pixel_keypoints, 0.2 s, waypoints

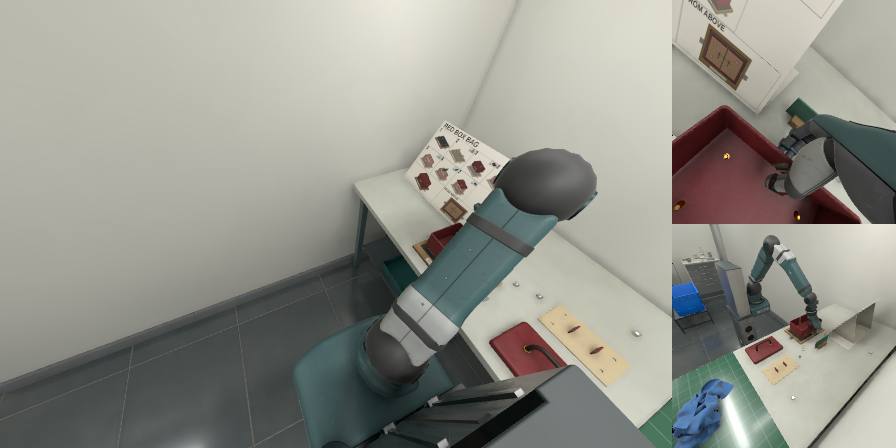R 489 92 789, -38 66 65, 84 -5 54, 28, tips 15 26 125, 24 68 126, 7 69 125. Base. Head -23 49. Camera 712, 0 -65 -76

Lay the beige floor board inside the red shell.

R669500481634535479642532487t500499500i500501500m500499500 B500500500
